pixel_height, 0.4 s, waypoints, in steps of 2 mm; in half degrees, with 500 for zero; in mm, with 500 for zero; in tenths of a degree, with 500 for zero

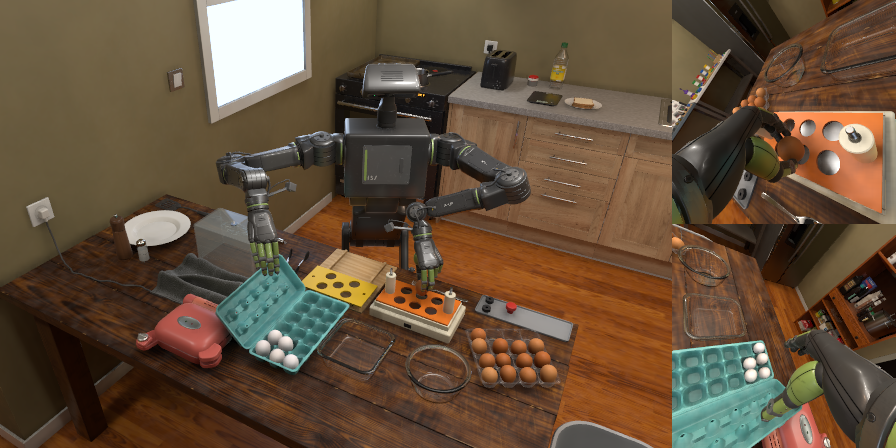R -178 854 1224, 1 100 0, 29 0 -96, 96, tips 15 -12 123, 21 106 124, 4 106 125, -13 107 122, -28 104 102. L 279 1026 1338, 4 100 -5, -20 6 98, 33, tips 15 -22 124, 24 -71 125, 6 -70 125, -10 -43 56, -22 -42 51. Base. Camera 1910, 0 52 86, 100 -1 0

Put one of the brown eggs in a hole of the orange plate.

R270257528 L422286435499500500485t502482496i499509498m500508497r500500500l501501501 B500500500
